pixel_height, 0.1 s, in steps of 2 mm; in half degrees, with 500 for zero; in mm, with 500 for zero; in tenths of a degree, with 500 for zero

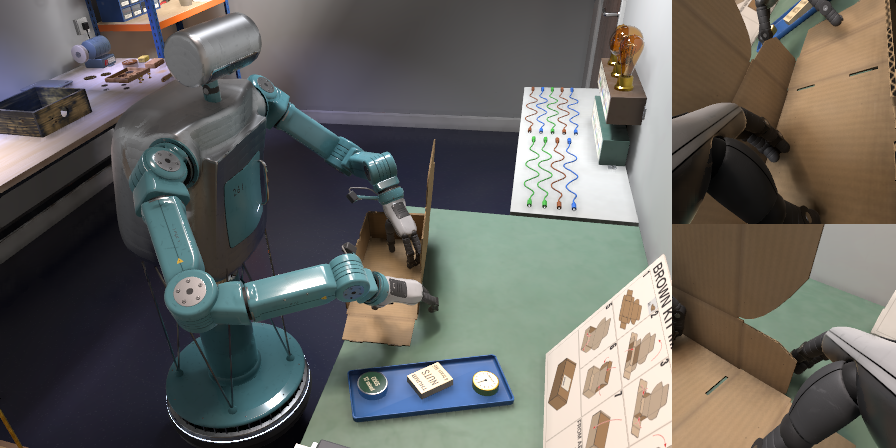R 82 786 927, 2 87 49, 100 0 -4, 96, tips 15 -12 123, 21 106 124, 4 107 125. L 100 805 1135, 0 100 0, -51 0 86, 65, tips 15 -6 124, 21 -87 125, 4 -86 125. Base. Camera 1582, -4 52 85, 100 8 0

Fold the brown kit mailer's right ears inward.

R403304397500500500500t500500500i500500500m501499500 L400258382502500501502t500500500i500499500m500494501 B500500500
